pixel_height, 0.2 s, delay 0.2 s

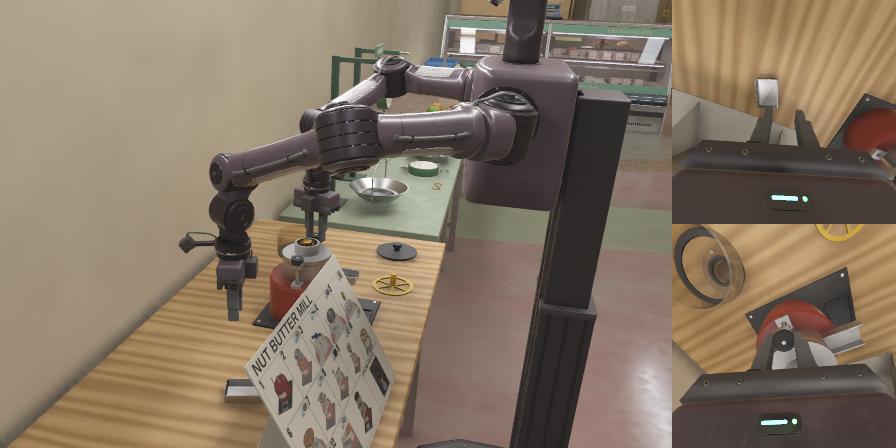R -32 595 1413, 0 100 0, 83 0 -56, 27. L -180 606 1045, 0 100 0, 1 0 100, 30. Base. Camera 780, 1 37 93, 100 -3 0

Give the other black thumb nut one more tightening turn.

R315234185500533500492 L235309174 B500500500
